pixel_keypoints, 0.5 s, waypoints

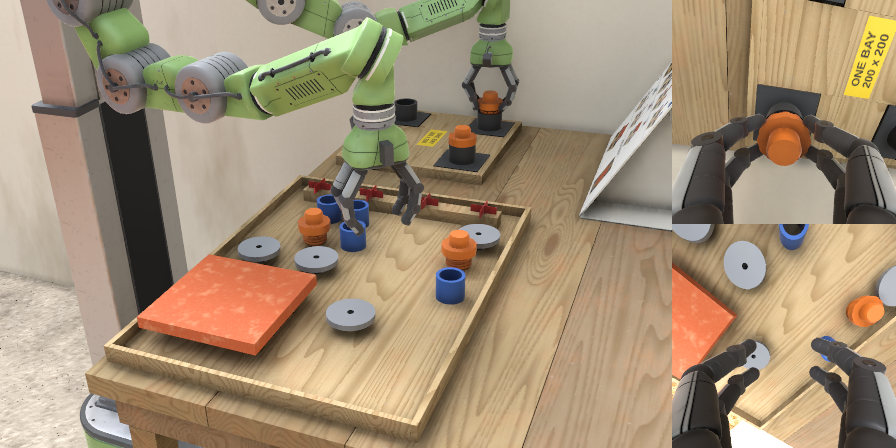R 63 -11 1244, 6 89 46, 94 -20 27, 61, tips 19 -38 147, 18 38 147, -18 38 147, -18 -38 147. L 352 -278 1882, 5 89 46, -95 -10 30, 41, tips 19 29 146, 18 -29 146, -18 -29 146, -18 29 146. Base. Camera 1515, -5 -89 -46

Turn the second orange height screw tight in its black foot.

R538377500515496500566480500i500501500m500500500r500500500 L654242500649314505656324494t500489497i500514496m500515496r500485496 B501500500
